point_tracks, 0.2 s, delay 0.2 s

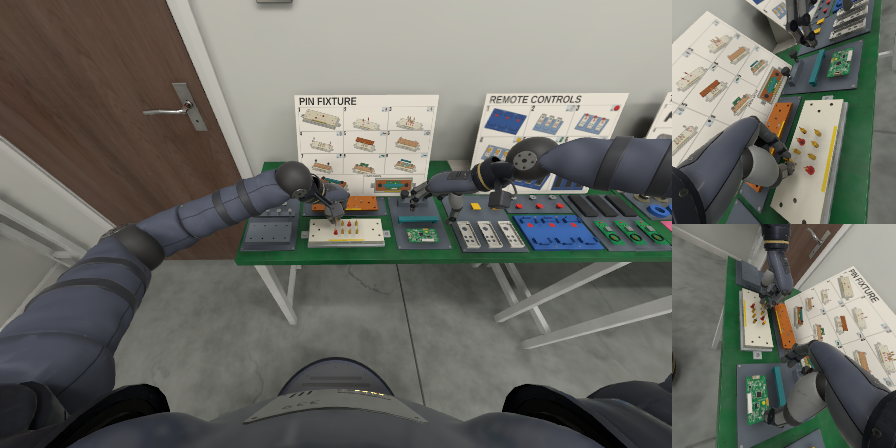R 243 -29 569, 0 61 79, -83 -45 35, 74, tips 15 2 125, 23 91 125, 7 91 125, -10 40 66, -22 39 59. L 1 -17 634, 0 62 79, -70 57 -44, 0, tips 15 -36 124, 16 -54 126, 7 -45 62, -10 -42 56, -22 -42 51. Base. Head 0 52. Camera 1347, 0 -62 -79
0: (449.7, 174.5, 0.474)
1: (449.1, 219.8, 0.552)
2: (413.0, 204.0, 0.585)
3: (0.015, 0.002, 0.125)
4: (0.023, 0.091, 0.125)
5: (0.007, 0.091, 0.125)
6: (-0.010, 0.040, 0.066)
7: (-0.022, 0.039, 0.059)
10: (335.2, 185.2, 0.540)
11: (332.7, 218.9, 0.630)
12: (337.7, 215.0, 0.639)
13: (0.015, -0.036, 0.124)
14: (0.016, -0.054, 0.126)
15: (0.007, -0.045, 0.062)
16: (-0.010, -0.042, 0.056)
17: (-0.022, -0.042, 0.051)
base: (0.000, 0.000, 0.000)
head: (0.000, 0.908)

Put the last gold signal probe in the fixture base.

0: (449.6, 174.5, 0.474)
1: (449.0, 219.8, 0.552)
2: (413.0, 203.9, 0.585)
3: (0.015, 0.002, 0.124)
7: (-0.021, 0.039, 0.059)
10: (335.0, 187.1, 0.545)
11: (332.6, 220.4, 0.635)
12: (337.6, 216.4, 0.644)
13: (0.017, -0.046, 0.122)
14: (0.018, -0.044, 0.122)
16: (-0.010, -0.042, 0.057)
17: (-0.021, -0.041, 0.052)
head: (-0.002, 0.908)
